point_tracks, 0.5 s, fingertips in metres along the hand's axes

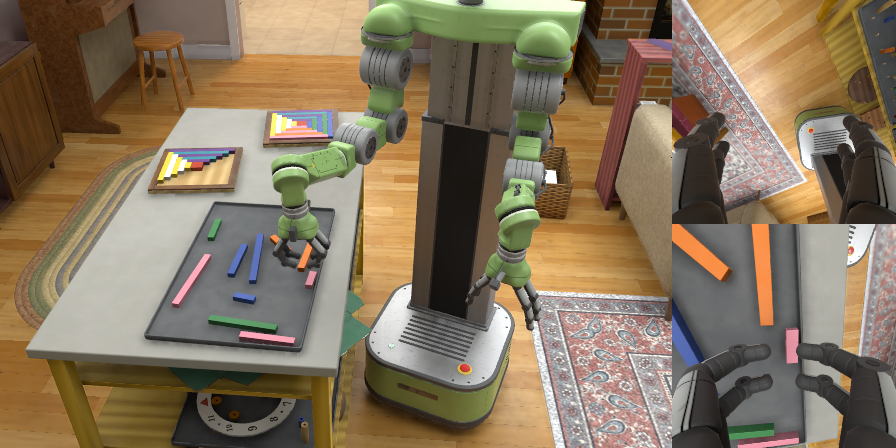R -78 98 1602, 10 83 55, 98 3 -22, 24, tips 18 -20 131, 18 20 131, -18 20 130, -18 -20 131. L 381 191 1499, 2 82 56, -80 -32 50, 126, tips 18 74 147, 18 -74 147, -18 -74 147, -18 74 147. Base. Camera 1848, -2 -82 -57
0: (296.8, 222.2, 1.536)
1: (294.5, 262.6, 1.607)
2: (312.0, 263.4, 1.598)
3 thumb: (0.018, -0.020, 0.131)
4 index: (0.018, 0.020, 0.131)
5 middle: (-0.018, 0.020, 0.130)
6 ring: (-0.018, -0.020, 0.131)
10: (508.4, 265.2, 1.431)
11: (472.6, 294.6, 1.536)
12: (532.1, 319.4, 1.462)
13 thumb: (0.018, 0.074, 0.147)
14 index: (0.018, -0.074, 0.147)
15 middle: (-0.018, -0.074, 0.147)
16 ring: (-0.018, 0.074, 0.147)
base: (0.000, 0.000, 0.000)

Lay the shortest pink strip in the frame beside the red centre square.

0: (302.5, 238.0, 1.559)
1: (301.7, 277.4, 1.629)
2: (319.1, 277.7, 1.619)
5 middle: (-0.018, 0.020, 0.131)
6 ring: (-0.018, -0.021, 0.131)
10: (508.4, 265.2, 1.431)
11: (472.7, 294.5, 1.536)
12: (532.2, 319.3, 1.462)
